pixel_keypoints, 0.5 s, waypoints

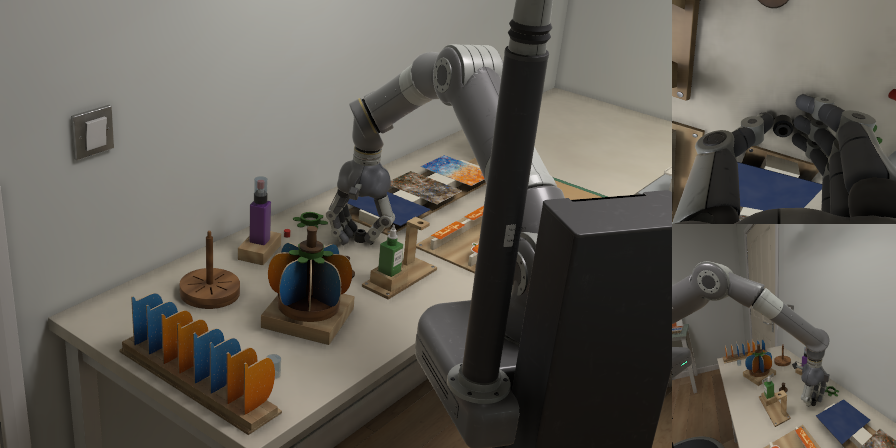R 51 17 2184, -8 88 47, -94 -23 26, 27, tips 0 -27 176, 30 24 178, 0 24 178, -30 24 178. Base. Camera 1050, 5 -88 -46

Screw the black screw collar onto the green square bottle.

R527433498530508499514503497t500504499i500491500m500496499r500491500 B500500500
